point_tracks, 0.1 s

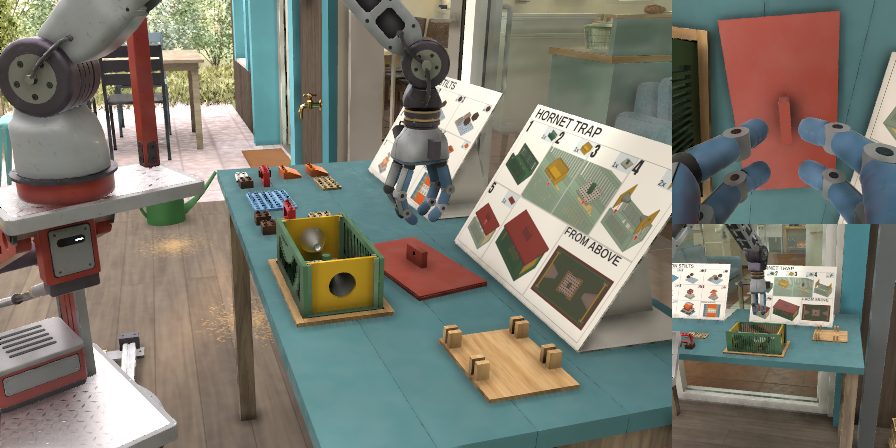R 141 -21 1119, 0 94 34, 92 -13 37, 22, tips 19 -19 147, 18 19 146, -18 19 146, -18 -19 146. Base. Camera 466, 0 -94 -34
0: (419.7, 142.4, 1.079)
1: (406.0, 212.3, 1.112)
2: (427.1, 209.2, 1.127)
3: (0.019, -0.019, 0.147)
4: (0.018, 0.019, 0.146)
5: (-0.018, 0.019, 0.146)
6: (-0.018, -0.019, 0.146)
base: (0.000, 0.000, 0.000)

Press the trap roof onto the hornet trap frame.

0: (420.9, 153.9, 1.085)
1: (407.7, 223.2, 1.117)
2: (428.0, 219.7, 1.134)
